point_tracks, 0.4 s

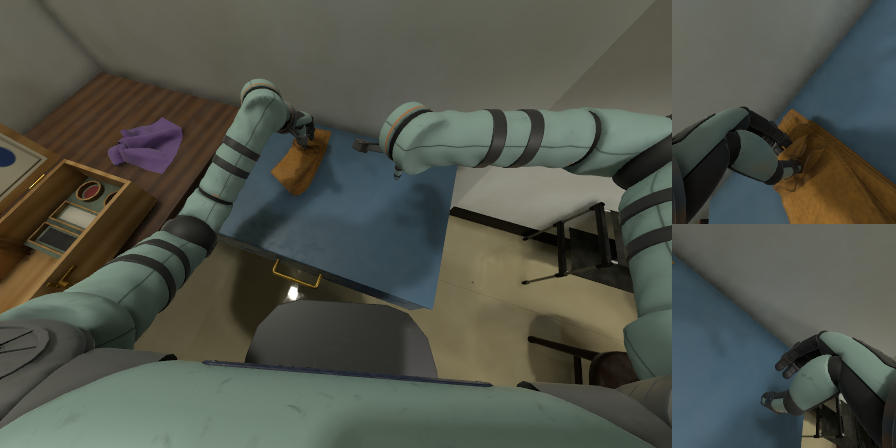R 146 -123 496, 1 41 91, 52 -78 34, 29, tips 13 19 105, 18 60 105, 3 60 105. L -82 -225 618, 1 41 91, -43 83 -36, 11, tips 13 -28 104, 18 -52 105, 3 -52 105. Base. Head 4 55. Camera 1287, -1 -41 -91
0: (418.6, 123.3, 0.387)
1: (396.1, 175.3, 0.488)
2: (405.3, 159.8, 0.505)
3: (0.013, 0.019, 0.105)
4: (0.018, 0.060, 0.105)
5: (0.003, 0.060, 0.105)
10: (298.4, 102.5, 0.508)
11: (302.6, 145.6, 0.612)
12: (308.1, 137.7, 0.624)
13: (0.013, -0.028, 0.104)
14: (0.018, -0.052, 0.105)
15: (0.003, -0.052, 0.105)
base: (0.000, 0.000, 0.000)
head: (0.066, 0.959)

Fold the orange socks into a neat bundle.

0: (418.7, 123.3, 0.387)
1: (396.2, 175.3, 0.488)
2: (405.4, 159.8, 0.505)
3: (0.013, 0.018, 0.105)
10: (283.6, 98.1, 0.450)
11: (290.5, 147.7, 0.554)
12: (300.4, 133.7, 0.569)
13: (0.013, -0.017, 0.104)
14: (0.018, -0.062, 0.105)
15: (0.003, -0.062, 0.105)
